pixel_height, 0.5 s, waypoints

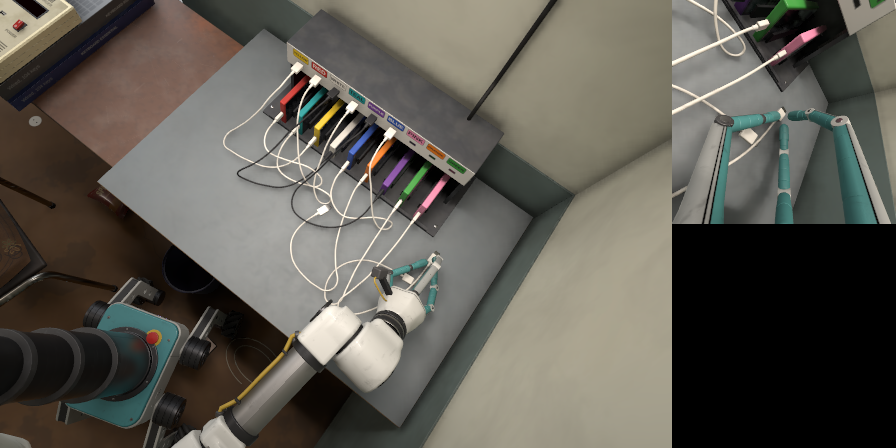R 261 811 180, 55 56 62, 83 -41 -36, 14, tips 0 -13 199, 12 7 199, -11 7 200. Base. Camera 841, 8 95 31, 100 -8 0

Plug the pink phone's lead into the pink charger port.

R429264013499493500501t500500500i500500500m500500500 B500500500
